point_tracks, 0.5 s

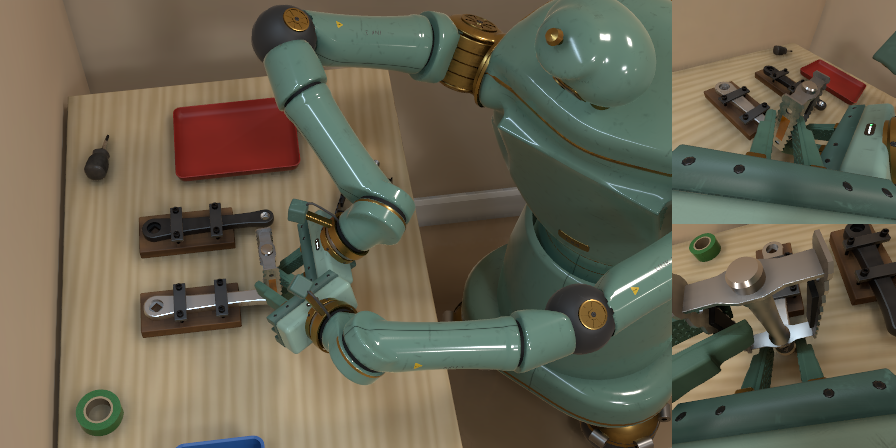R -82 89 1622, -69 50 52, -15 -81 57, 27. L -88 83 1553, -60 -35 72, 75 -55 36, 21. Camera 2216, -2 -58 -81
0: (335.6, 243.8, 1.559)
1: (280.5, 298.5, 1.608)
2: (276.4, 271.2, 1.635)
10: (322.8, 318.3, 1.467)
11: (282.5, 274.5, 1.561)
12: (259.8, 291.4, 1.546)

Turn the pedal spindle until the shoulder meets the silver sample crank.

0: (315.0, 211.2, 1.591)
1: (288.2, 289.9, 1.615)
2: (265.1, 271.3, 1.634)
10: (352.8, 296.4, 1.483)
11: (295.1, 266.0, 1.567)
12: (278.6, 286.0, 1.549)
